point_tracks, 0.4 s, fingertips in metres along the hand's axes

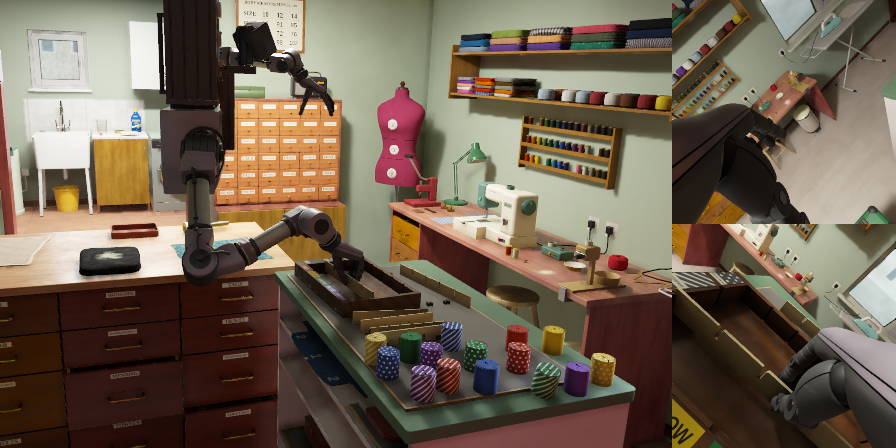R 33 162 1810, 5 96 28, 83 -20 53, 0, tips 15 42 124, 21 55 125, 5 53 125, -11 50 122, -29 50 110. L -77 -429 2420, -3 97 24, -99 0 -11, 96, tips 15 12 123, 26 -105 124, 5 -106 125, -16 -106 122, -40 -102 103. Base. Camera 1545, 3 -97 -24
0: (344.4, 239.6, 1.777)
1: (343.4, 280.0, 1.805)
2: (349.1, 278.3, 1.816)
3 thumb: (0.015, 0.042, 0.124)
4 index: (0.021, 0.055, 0.125)
5 middle: (0.005, 0.053, 0.125)
6 ring: (-0.011, 0.050, 0.122)
7 little: (-0.029, 0.050, 0.110)
10: (315.8, 79.9, 2.392)
11: (300.0, 111.4, 2.414)
12: (330.0, 112.1, 2.427)
13 thumb: (0.015, 0.012, 0.123)
14 index: (0.026, -0.105, 0.124)
15 middle: (0.005, -0.106, 0.125)
16 ring: (-0.016, -0.106, 0.122)
17 little: (-0.040, -0.102, 0.103)
base: (0.000, 0.000, 0.000)

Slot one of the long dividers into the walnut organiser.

0: (344.4, 244.7, 1.782)
1: (343.4, 285.1, 1.809)
2: (349.0, 283.4, 1.820)
3 thumb: (0.016, 0.046, 0.122)
4 index: (0.021, 0.052, 0.124)
5 middle: (0.005, 0.052, 0.124)
6 ring: (-0.011, 0.049, 0.121)
7 little: (-0.029, 0.051, 0.110)
10: (315.8, 79.8, 2.392)
11: (300.0, 111.3, 2.414)
12: (330.0, 112.1, 2.427)
